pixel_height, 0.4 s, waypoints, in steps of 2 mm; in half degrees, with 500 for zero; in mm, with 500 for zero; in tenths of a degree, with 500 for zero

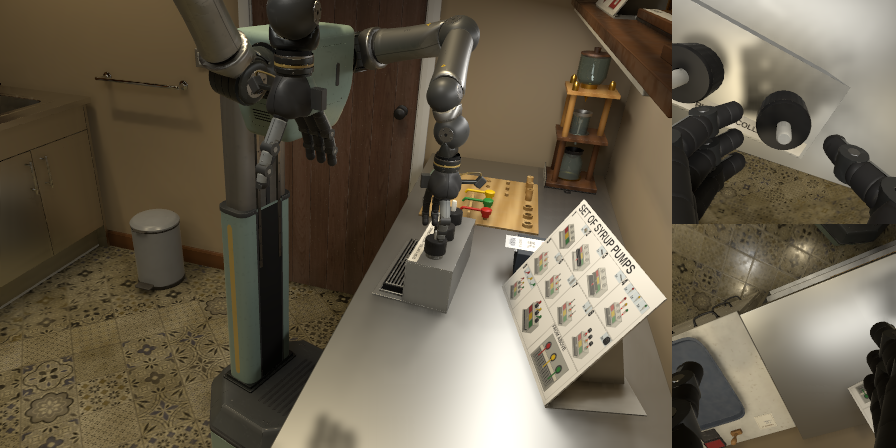R -57 306 826, 0 100 0, 58 0 82, 126, tips 0 -75 145, 23 74 147, 0 74 147, -23 74 147. L 260 566 1142, -1 100 0, 0 0 -100, 63, tips 0 41 145, 23 -40 147, 0 -40 147, -23 -39 146. Base. Camera 1626, 2 44 90, 100 -3 0

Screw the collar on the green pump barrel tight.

R293164660500500500500 L436228527500427500501t500500500i500500500m500500500r500500500 B500500500
